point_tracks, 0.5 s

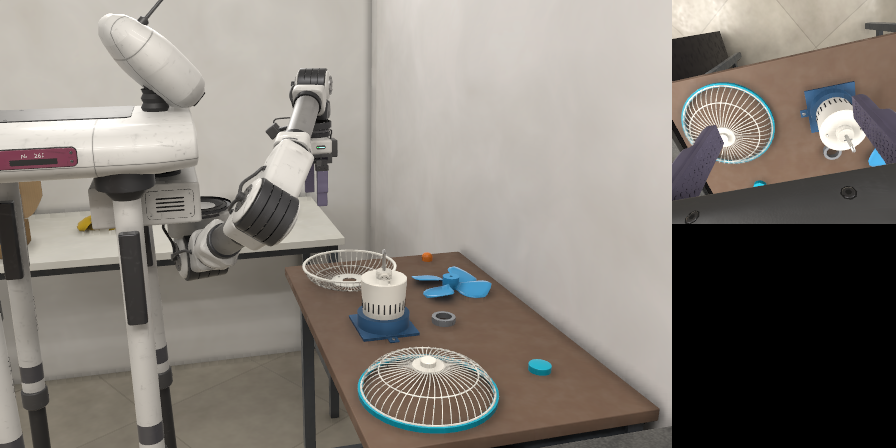R -43 -65 1379, 1 96 29, -25 -28 93, 110. Base. Camera 710, -1 -96 -29
0: (313.7, 135.3, 1.344)
1: (321.8, 199.7, 1.319)
2: (308.2, 185.3, 1.439)
base: (0.000, 0.000, 0.000)

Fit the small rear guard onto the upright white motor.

0: (313.8, 135.4, 1.344)
1: (321.9, 199.8, 1.318)
2: (308.3, 185.3, 1.439)
base: (0.085, 0.083, 0.001)
